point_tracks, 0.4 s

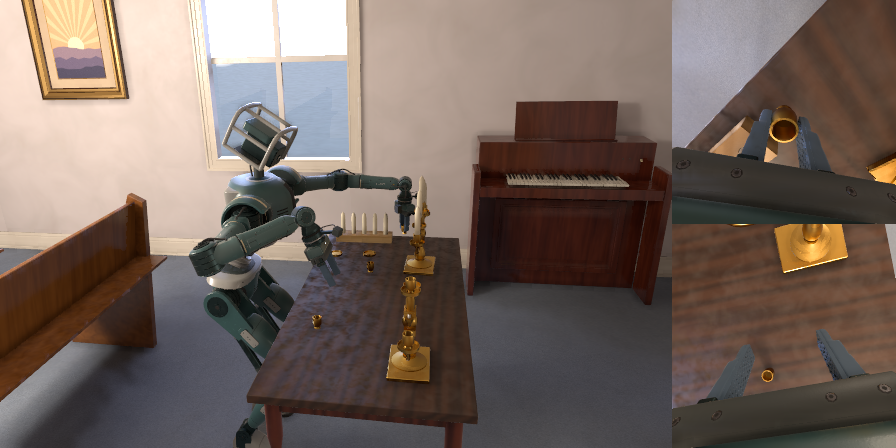R -7 160 1612, 43 87 23, -17 33 -93, 73. L 318 15 2457, 3 94 34, 41 30 -86, 29. Base. Camera 930, -3 -94 -34
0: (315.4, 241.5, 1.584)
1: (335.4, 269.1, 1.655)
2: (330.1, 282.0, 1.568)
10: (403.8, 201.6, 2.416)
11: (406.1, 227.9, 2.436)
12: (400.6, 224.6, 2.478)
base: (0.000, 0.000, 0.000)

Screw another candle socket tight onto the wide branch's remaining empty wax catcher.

0: (315.3, 241.5, 1.584)
1: (335.3, 269.1, 1.655)
2: (330.0, 282.0, 1.568)
10: (397.0, 185.1, 2.369)
11: (398.2, 211.1, 2.401)
12: (395.2, 210.0, 2.417)
